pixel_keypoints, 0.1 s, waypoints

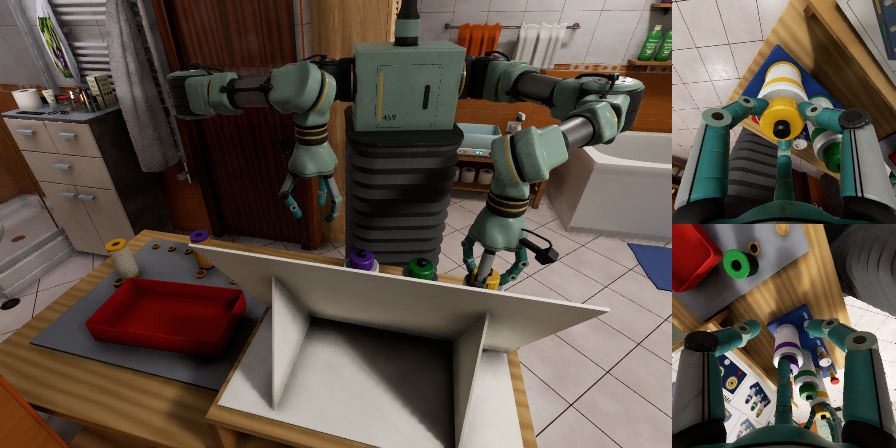R -42 -31 717, 2 83 56, 96 -17 22, 61, tips 0 -39 146, 33 19 147, -33 19 147. L 278 100 639, 2 83 55, -57 47 -68, 38, tips 0 25 145, 26 -13 145, -24 -13 145. Base. Camera 626, -2 -83 -55

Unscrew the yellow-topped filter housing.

R476395501459481499499472501t500500500i501501500m499501500 L662496500651588503642565498t500471484i461518474m537520474 B500500500
